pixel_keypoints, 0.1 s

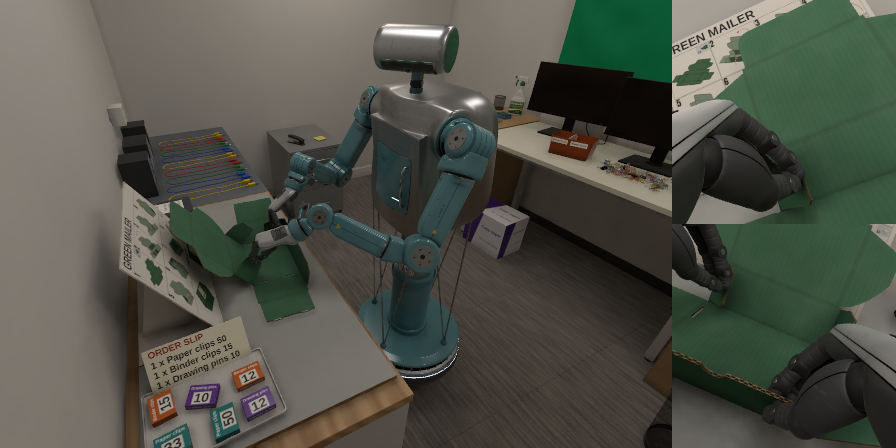R -161 23 1151, 21 96 19, -95 25 -21, 0, tips 15 39 124, 23 51 124, 5 54 124. L -218 97 1004, -45 67 59, 80 1 60, 0, tips 15 -46 122, 23 -52 125, 4 -49 125. Base. Camera 1493, -1 -84 -54

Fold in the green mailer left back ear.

R441458502455510504446513502t502527488i497487494m500491495 L442491470436533481429535483t499502500i499500500m500498501 B500500500
